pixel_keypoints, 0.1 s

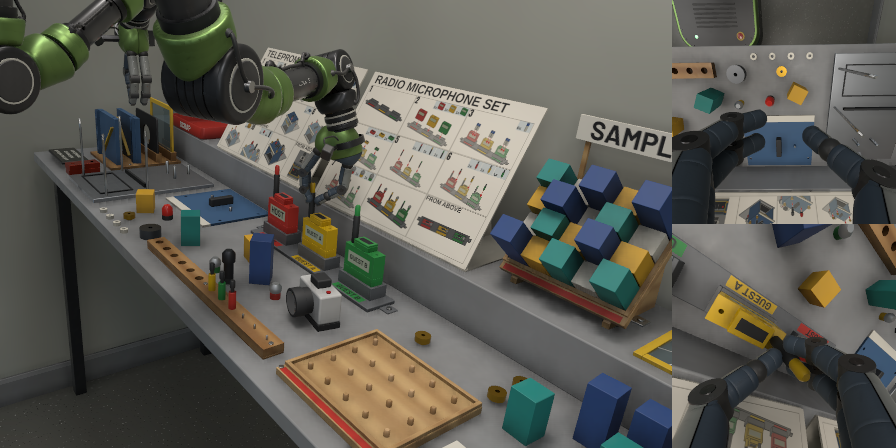R -40 -55 1153, -40 82 40, -89 -45 3, 1, tips 0 -10 145, 12 8 146, -12 9 146. L -421 -270 1245, -8 93 35, -52 -34 79, 31, tips 0 25 145, 12 -23 147, -12 -24 146. Base. Camera 501, 8 -93 -36

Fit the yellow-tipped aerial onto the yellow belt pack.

R496380480480461495476454501t500505498i500497499m500497499 L298218500297304498303310502t500500500i500500500m500501500 B500500500
